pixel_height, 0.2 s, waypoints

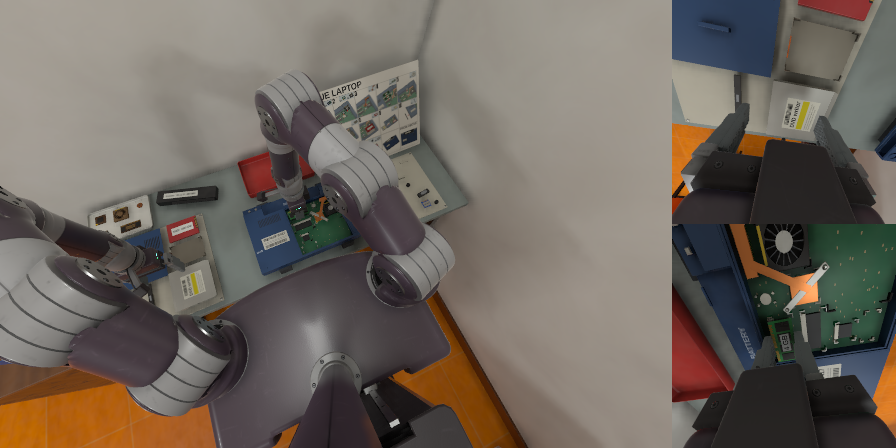R -126 801 401, 0 100 0, 39 0 -92, 29. L -498 763 181, 1 100 0, 92 -1 40, 94. Base. Camera 865, 0 91 40, 100 0 0

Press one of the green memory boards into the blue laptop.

R297212054500500500497 L162273101 B500500500
